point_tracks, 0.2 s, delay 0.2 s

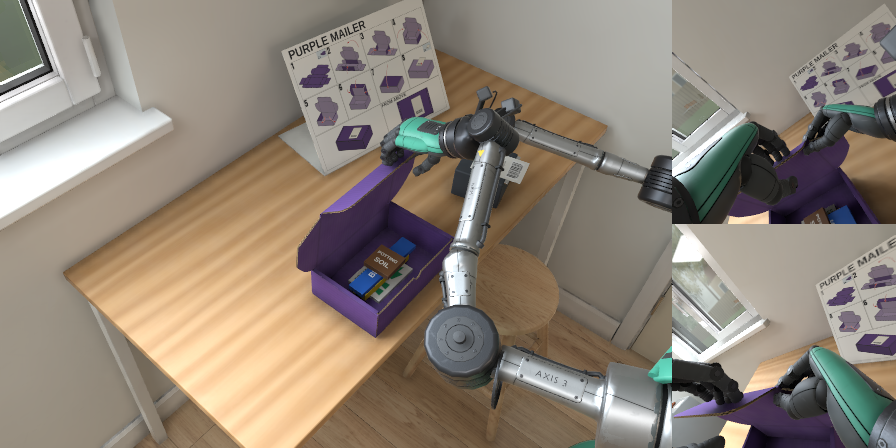R 109 -127 1220, -69 68 -25, -70 -54 47, 0, tips 14 36 125, 20 48 125, 4 50 124, -13 51 123, -29 52 110. L 132 -112 1142, -20 52 83, 72 66 -23, 30, tips 15 -26 124, 21 -70 125, 4 -71 126, -13 -70 122, -27 -71 109. Base. Camera 1014, 0 -68 -73
0: (432.4, 117.9, 1.251)
1: (395.6, 159.8, 1.215)
2: (387.9, 154.7, 1.225)
3: (0.014, 0.036, 0.125)
4: (0.020, 0.048, 0.125)
5: (0.004, 0.050, 0.124)
6: (-0.013, 0.051, 0.123)
7: (-0.029, 0.052, 0.110)
10: (429.8, 117.2, 1.042)
11: (418.4, 169.7, 1.136)
12: (397.7, 152.1, 1.148)
13: (0.015, -0.026, 0.124)
14: (0.021, -0.070, 0.125)
15: (0.004, -0.071, 0.126)
16: (-0.013, -0.070, 0.122)
17: (-0.027, -0.071, 0.109)
base: (0.000, 0.000, 0.000)

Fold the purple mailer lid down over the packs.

0: (431.5, 117.3, 1.253)
1: (394.5, 158.9, 1.217)
2: (386.9, 153.8, 1.227)
3: (0.019, 0.071, 0.108)
4: (0.019, 0.035, 0.119)
5: (0.004, 0.046, 0.122)
6: (-0.012, 0.046, 0.120)
7: (-0.026, 0.049, 0.108)
10: (428.8, 138.9, 1.073)
11: (417.7, 188.4, 1.166)
12: (399.2, 172.8, 1.178)
13: (0.015, -0.025, 0.125)
14: (0.021, -0.067, 0.125)
15: (0.004, -0.067, 0.126)
16: (-0.013, -0.068, 0.122)
